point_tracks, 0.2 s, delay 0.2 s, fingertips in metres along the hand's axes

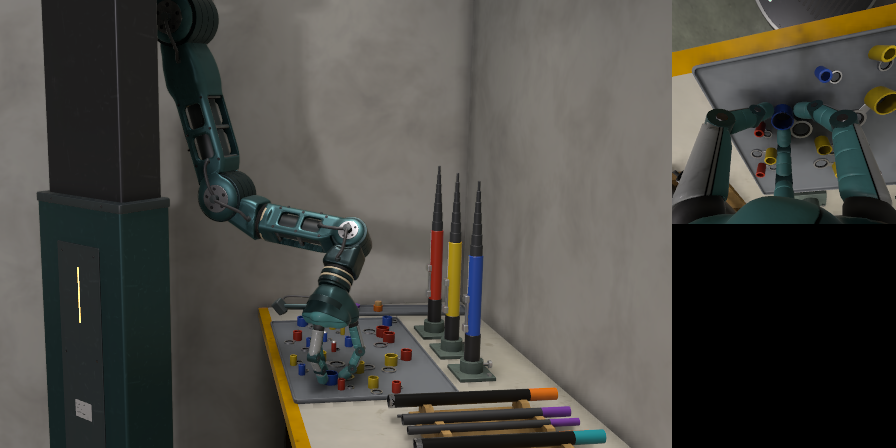R -11 265 1532, -2 99 17, 51 -14 85, 29, tips 0 -23 152, 20 11 152, -20 11 152. Base. Camera 548, 1 -99 -17
0: (330.0, 306.2, 1.511)
1: (321.9, 375.1, 1.511)
2: (336.0, 367.3, 1.552)
3 thumb: (0.000, -0.023, 0.152)
4 index: (0.020, 0.011, 0.152)
5 middle: (-0.020, 0.011, 0.152)
base: (0.000, 0.000, 0.000)

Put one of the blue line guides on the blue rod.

0: (330.0, 303.9, 1.511)
1: (322.9, 372.3, 1.513)
2: (335.2, 365.6, 1.549)
3 thumb: (0.000, -0.020, 0.151)
4 index: (0.015, 0.009, 0.150)
5 middle: (-0.015, 0.009, 0.150)
